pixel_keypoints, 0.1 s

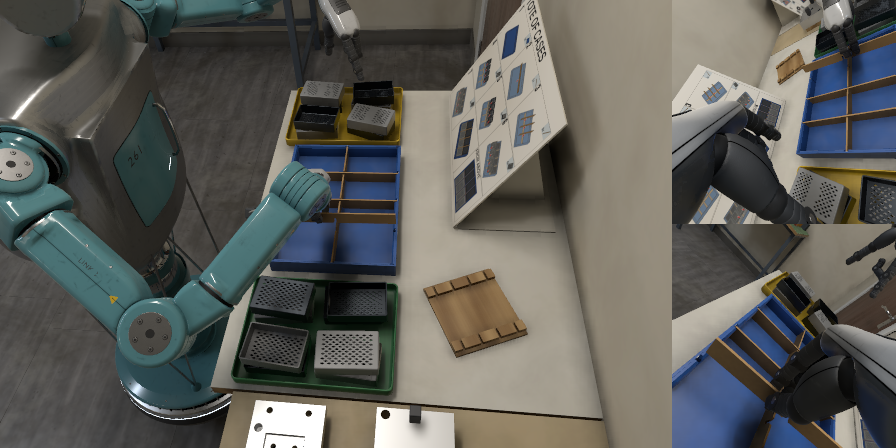R -32 -19 1004, 13 58 80, 10 -81 58, 0, tips 16 39 124, 21 53 125, 5 53 125. L 17 -334 1110, 9 64 76, -55 -61 57, 72, tips 15 12 123, 16 -105 124, 6 -44 74. Base. Camera 826, -8 -64 -76

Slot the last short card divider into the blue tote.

R471423505482492504483479504t501507497i499495498m500496498 L504179502498247500519274504t500492501i500508501m500500500 B500500500
